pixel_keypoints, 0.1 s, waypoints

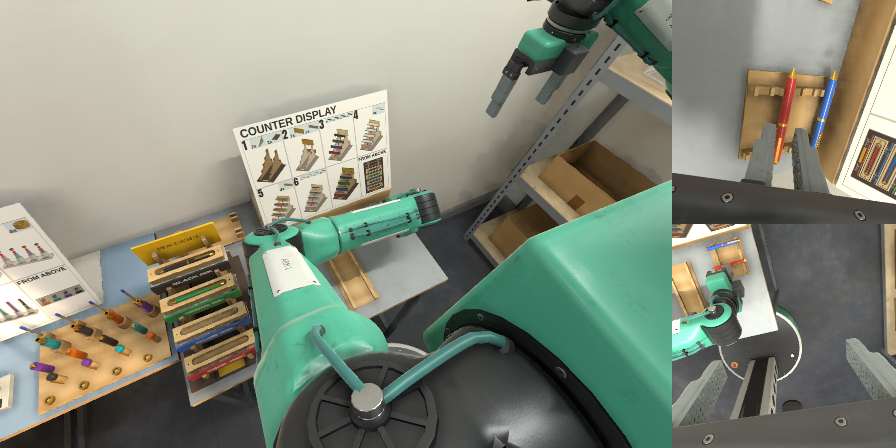R 338 -224 559, -5 55 83, 92 -30 25, 110. L 147 -13 912, -27 10 96, -36 -93 0, 16. Base. Camera 1580, 5 -55 -83

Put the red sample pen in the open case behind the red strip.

R725213499653328500707307499 L566485503545485502550501502 B500499500
